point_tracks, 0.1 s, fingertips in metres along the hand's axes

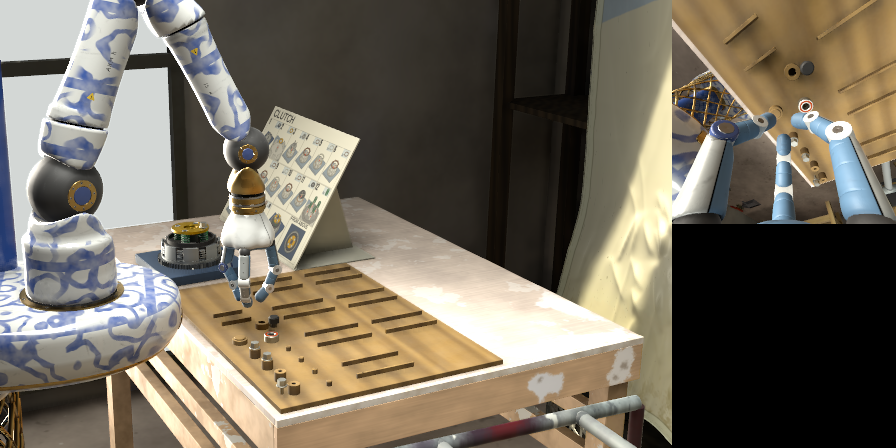R -146 120 1759, 0 96 29, 83 17 -54, 21, tips 0 -19 147, 16 9 147, -16 9 147. Base. Camera 708, 1 -96 -29
0: (246.9, 226.0, 1.724)
1: (238.9, 291.5, 1.770)
2: (257.9, 296.5, 1.748)
3 thumb: (0.000, -0.019, 0.147)
4 index: (0.016, 0.009, 0.147)
5 middle: (-0.016, 0.009, 0.147)
base: (0.000, 0.000, 0.000)

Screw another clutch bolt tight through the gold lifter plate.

0: (255.1, 239.8, 1.675)
1: (245.5, 307.8, 1.717)
2: (267.7, 311.6, 1.701)
4 index: (0.015, 0.009, 0.147)
5 middle: (-0.016, 0.010, 0.147)
